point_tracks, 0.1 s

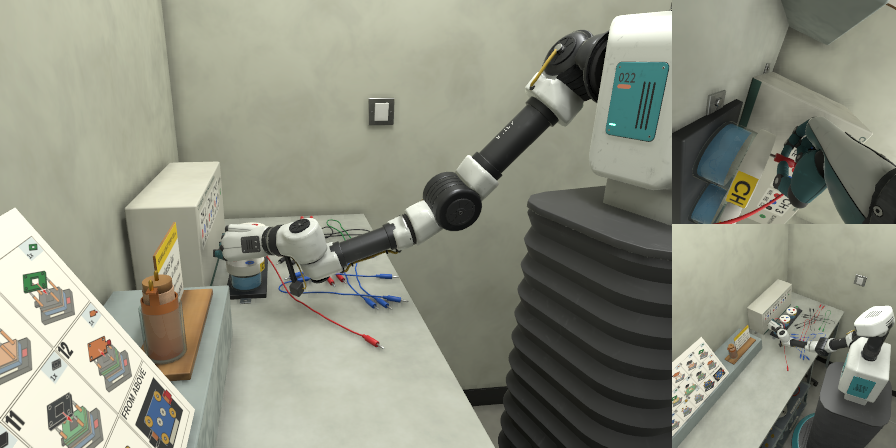R -238 54 1102, -44 -2 90, -89 12 -43, 0, tips 17 34 106, 19 54 108, 6 45 62, -10 43 56, -22 42 51. Base. Camera 512, 0 -95 -33
0: (244.2, 250.7, 0.994)
1: (234.3, 246.1, 1.107)
2: (225.4, 247.4, 1.098)
3: (0.017, 0.034, 0.106)
4: (0.019, 0.054, 0.108)
5: (0.006, 0.045, 0.062)
6: (-0.010, 0.043, 0.056)
7: (-0.022, 0.042, 0.051)
base: (0.000, 0.000, 0.000)

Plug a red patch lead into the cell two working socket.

0: (244.7, 253.1, 0.996)
1: (234.7, 248.3, 1.108)
2: (226.0, 249.5, 1.099)
3: (0.019, 0.044, 0.101)
4: (0.022, 0.042, 0.099)
